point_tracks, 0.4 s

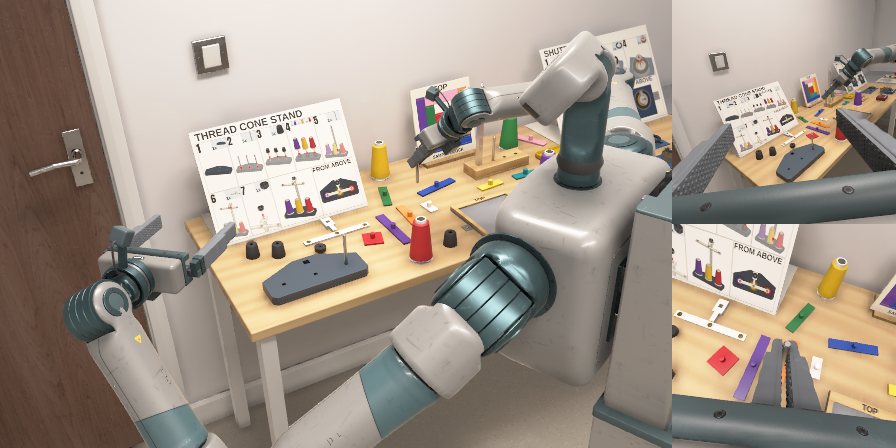R 195 -155 1808, -37 37 85, 78 -37 50, 6. L -237 6 1210, 32 -43 84, 94 9 -32, 128. Base. Camera 1019, -6 -85 -52
0: (438.3, 136.9, 1.706)
1: (410.4, 161.6, 1.801)
2: (418.1, 158.2, 1.814)
10: (151.9, 261.2, 1.109)
11: (231.2, 230.6, 1.186)
12: (152.0, 222.7, 1.233)
base: (0.000, 0.000, 0.000)

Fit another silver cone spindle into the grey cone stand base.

0: (400.5, 152.4, 1.649)
1: (371.8, 178.2, 1.739)
2: (377.4, 175.1, 1.751)
10: (151.8, 261.4, 1.109)
11: (231.1, 230.7, 1.186)
12: (152.0, 222.8, 1.233)
base: (0.000, 0.000, 0.001)
